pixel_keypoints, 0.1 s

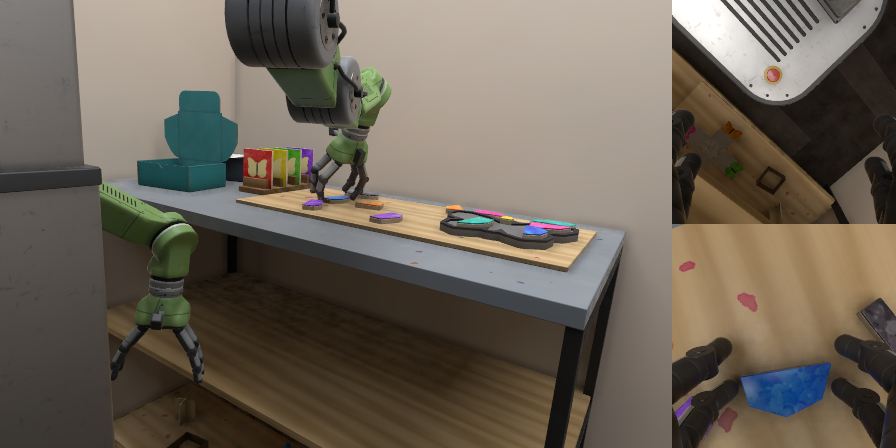R -4 -77 1088, -29 80 53, 82 -8 56, 74, tips 18 -45 146, 18 45 147, -18 45 146, -18 -45 147. L -332 274 854, -13 99 10, -97 -11 -19, 126, tips 18 74 147, 18 -74 147, -18 -74 147, -18 74 147. Base. Camera 1058, 5 -97 -22

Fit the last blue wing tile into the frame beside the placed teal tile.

R512384500482452502512449498t500503500i500497500m500497500r500503500 L329624500281714500363719500t500500500i500500500m500500500r500500500 B500500500
